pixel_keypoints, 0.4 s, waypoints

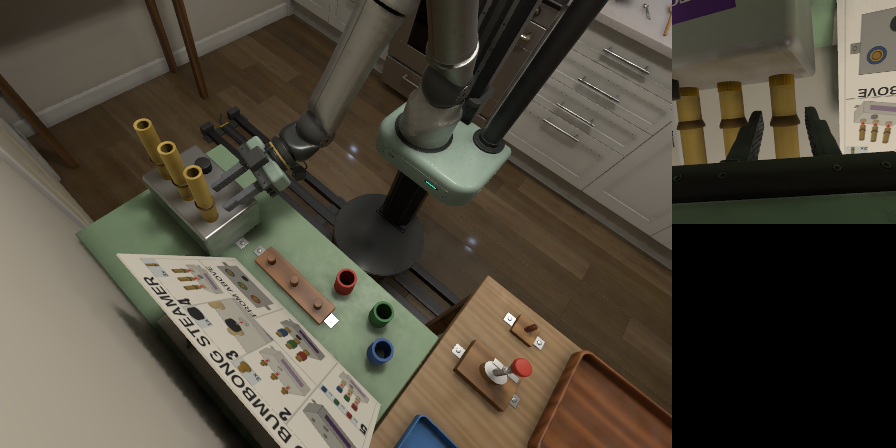R -219 -56 662, -81 59 1, 55 76 -35, 42. Camera 713, 11 -48 -87

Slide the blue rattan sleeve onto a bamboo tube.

R469462403417519438447561433
